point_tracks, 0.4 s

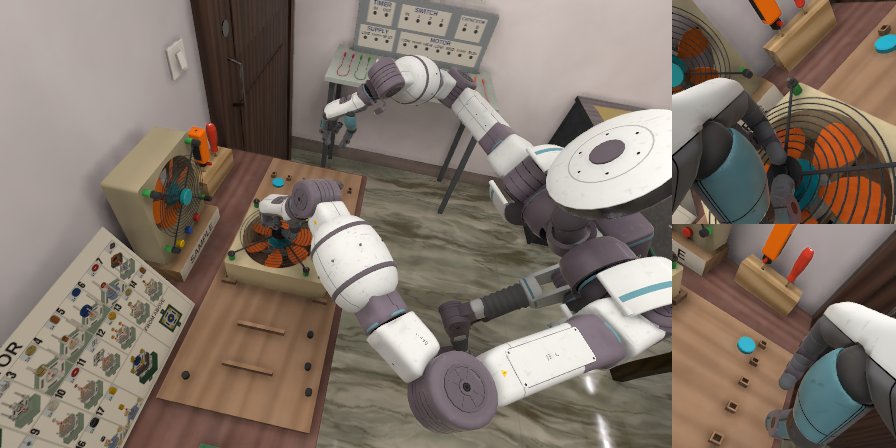R -2 -265 1149, -11 65 75, -98 -21 4, 13, tips 22 34 153, 23 82 154, 9 54 93. L -155 23 979, -12 66 75, 84 47 -27, 5, tips 24 -39 134, 27 -73 136, 9 -56 79. Base. Camera 1697, 11 -66 -74
0: (338.8, 106.4, 1.059)
1: (339.6, 141.1, 1.149)
2: (329.5, 139.1, 1.150)
3: (0.022, 0.034, 0.153)
4: (0.023, 0.082, 0.154)
5: (0.009, 0.054, 0.093)
10: (278.1, 200.5, 0.890)
11: (281.7, 233.6, 0.975)
12: (274.3, 229.3, 0.982)
13: (0.024, -0.039, 0.134)
14: (0.027, -0.073, 0.136)
15: (0.009, -0.056, 0.079)
base: (0.000, 0.000, 0.000)

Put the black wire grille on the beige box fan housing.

0: (338.8, 106.4, 1.059)
1: (339.6, 141.1, 1.149)
2: (329.4, 139.0, 1.150)
4: (0.023, 0.081, 0.154)
10: (278.1, 200.5, 0.890)
11: (283.2, 234.5, 0.974)
12: (272.8, 228.4, 0.984)
13: (0.024, -0.033, 0.133)
14: (0.025, -0.083, 0.135)
15: (0.009, -0.054, 0.089)
